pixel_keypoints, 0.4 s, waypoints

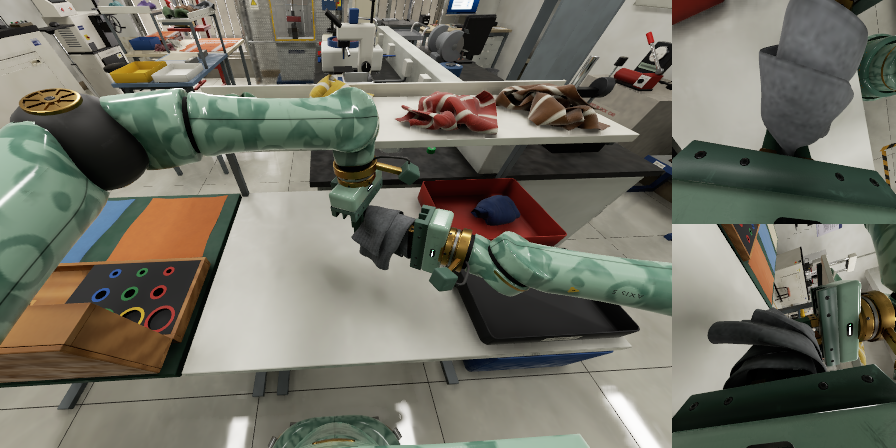R 77 5 424, -84 -25 47, -15 -74 -65, 13. L 52 10 455, 15 73 67, -51 64 -58, 9. Base. Head -3 48. Camera 505, 0 -67 -74

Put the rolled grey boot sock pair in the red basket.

R603543501537525504536503495 L506442525511520524517509516 B500500500 E499500
